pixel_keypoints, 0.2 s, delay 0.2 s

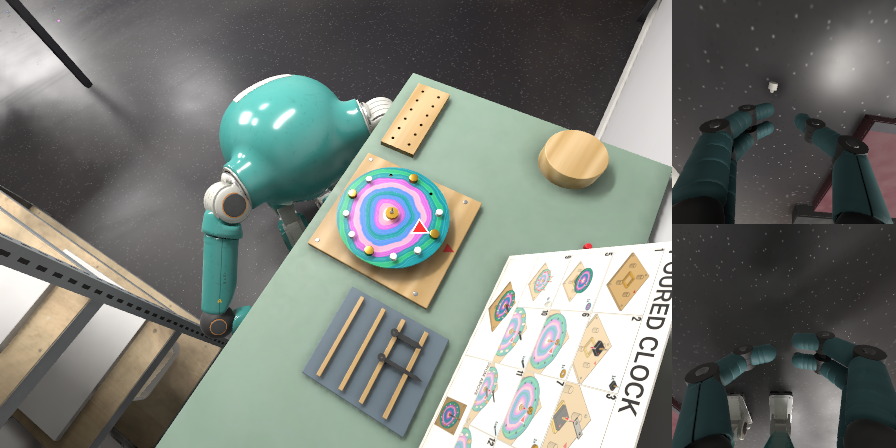R -12 313 1368, 11 42 90, -87 49 -12, 15, tips 0 -17 130, 12 16 131, -12 15 131. L 541 61 1596, 15 36 92, -81 -48 32, 22, tips 0 20 146, 12 -19 146, -12 -19 146. Base. Camera 1594, -10 -42 -90

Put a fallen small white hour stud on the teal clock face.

R491621500501628500490638499t500499500i500500499m500500500 L635521509629530508632540510t500500500i500500500m500500500 B500500500
